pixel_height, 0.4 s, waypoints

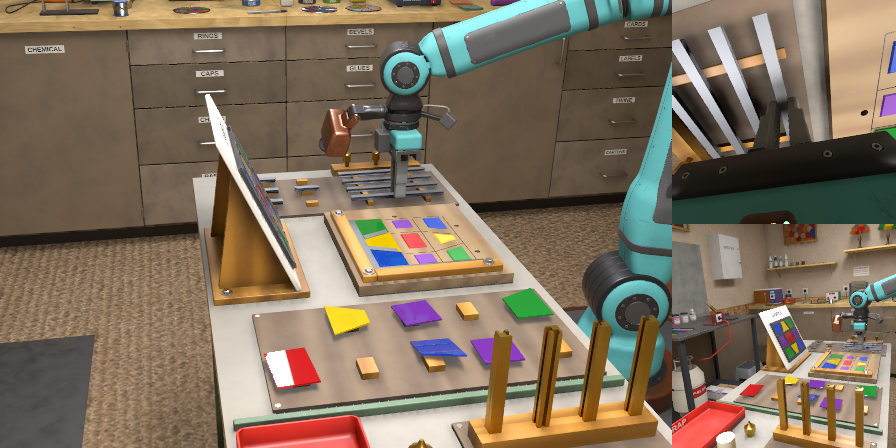R 122 558 1403, 0 100 0, 20 0 -98, 11. Camera 571, 1 41 91, 100 -1 0

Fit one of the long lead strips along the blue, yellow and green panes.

R398180031500508500497
